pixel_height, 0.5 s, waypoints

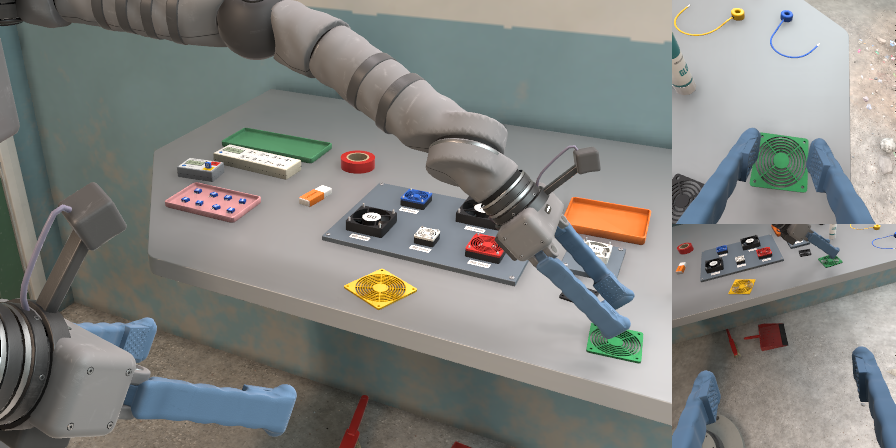R -100 344 424, 48 58 65, 81 -1 -59, 124. L 314 490 712, 68 67 -29, -39 0 -92, 45. Camera 537, -1 47 88, 100 1 0

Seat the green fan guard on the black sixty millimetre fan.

L625327025496498491475
